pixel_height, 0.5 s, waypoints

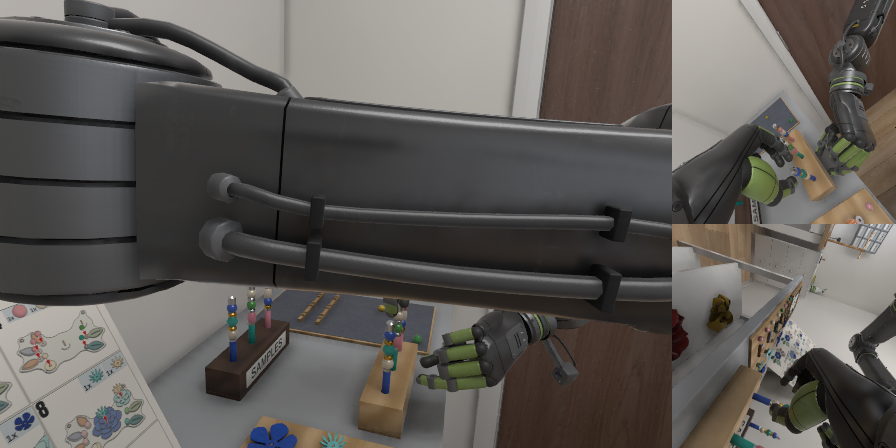R 136 312 510, -89 38 27, -29 -1 -96, 16, tips 15 25 124, 15 69 125, 7 43 74, -10 41 66, -22 39 60. L 86 214 514, -1 100 -1, -35 -1 -94, 20, tips 15 -29 124, 24 -64 126, 6 -64 125, -10 -40 66, -22 -39 60. Base. Camera 404, 1 21 98, 100 -3 0

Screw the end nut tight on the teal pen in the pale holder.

R427369092500500500499t501499500i500500500m500500500r500500500l500500500 L394300189501400501500t500500500i500499500m500500500r500500499l500500500 B500500500
